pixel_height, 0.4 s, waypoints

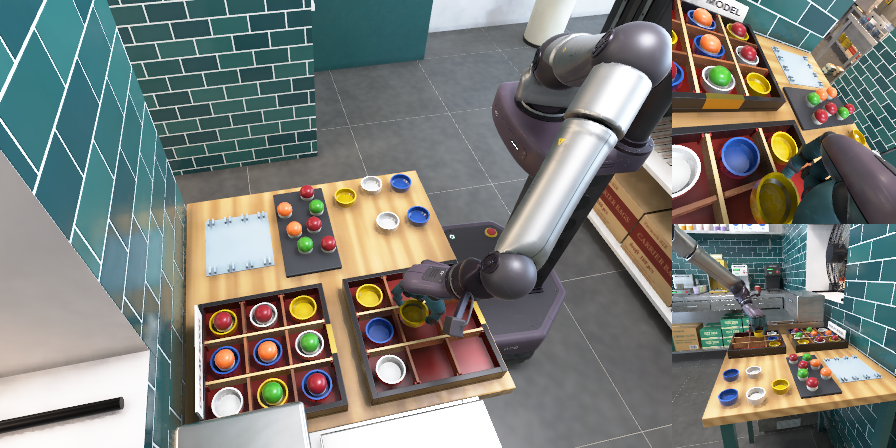R 148 752 418, 0 100 1, -81 0 59, 31, tips 15 16 124, 15 79 125, 6 45 62, -10 42 56, -22 42 51. Base. Camera 831, 0 77 64, 100 0 0

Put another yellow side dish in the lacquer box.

R435349071500494500486t501511499i501488499m500500500r500500500l500500500 B500500500
